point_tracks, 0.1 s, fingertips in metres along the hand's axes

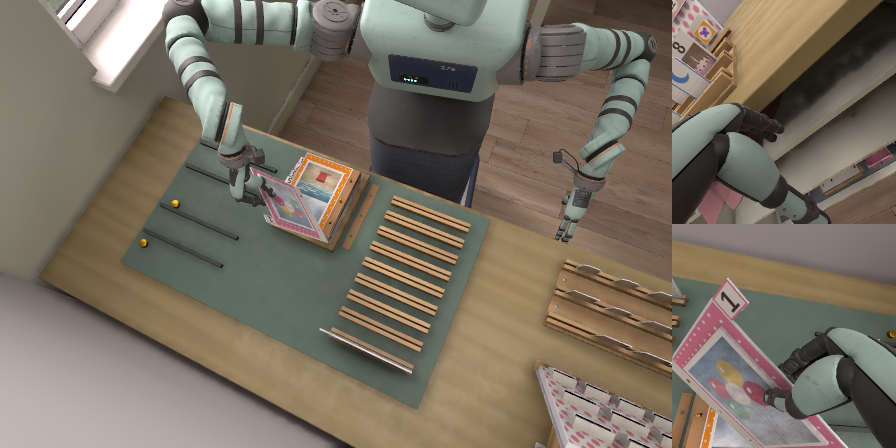R -141 -56 958, 65 26 71, -62 72 31, 0, tips 13 32 104, 17 45 105, 3 44 105. L 566 -11 1146, 10 37 92, 27 -91 33, 81, tips 13 10 103, 18 -89 104, 3 -90 105. Base. Camera 1832, -10 -37 -92
0: (219.7, 177.1, 0.872)
1: (270.2, 192.4, 0.955)
2: (264.6, 199.6, 0.961)
3 thumb: (0.013, 0.032, 0.104)
4 index: (0.017, 0.045, 0.105)
5 middle: (0.003, 0.044, 0.105)
10: (580.5, 198.7, 1.035)
11: (563.6, 200.8, 1.163)
12: (559.4, 237.1, 1.129)
13 thumb: (0.013, 0.010, 0.103)
14 index: (0.018, -0.089, 0.104)
15 middle: (0.003, -0.090, 0.105)
base: (0.000, 0.000, 0.000)

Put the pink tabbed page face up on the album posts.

0: (207.3, 168.2, 0.894)
1: (261.8, 183.2, 0.964)
2: (256.8, 189.9, 0.973)
3 thumb: (0.014, 0.042, 0.100)
4 index: (0.017, 0.039, 0.102)
5 middle: (0.004, 0.041, 0.103)
10: (580.6, 198.7, 1.035)
11: (563.7, 200.8, 1.163)
12: (559.5, 237.1, 1.129)
